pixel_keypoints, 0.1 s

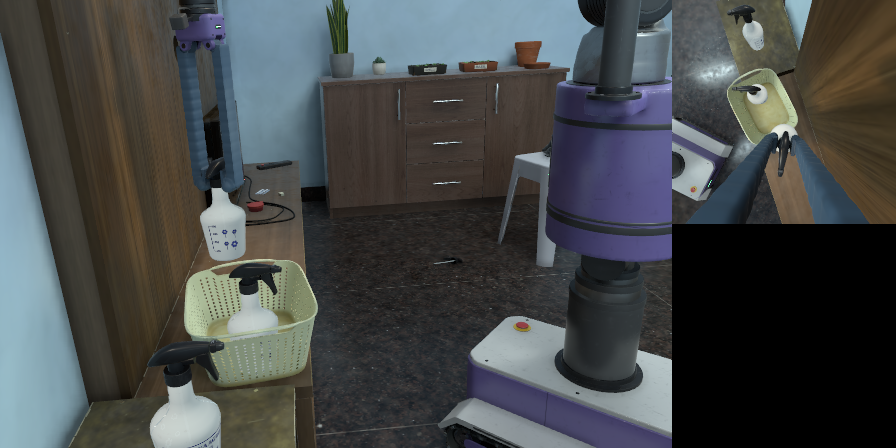R -237 -93 1104, 4 94 34, -93 -8 34, 32. Camera 565, -5 -94 -33

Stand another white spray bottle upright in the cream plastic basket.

R371347457383440462374440452
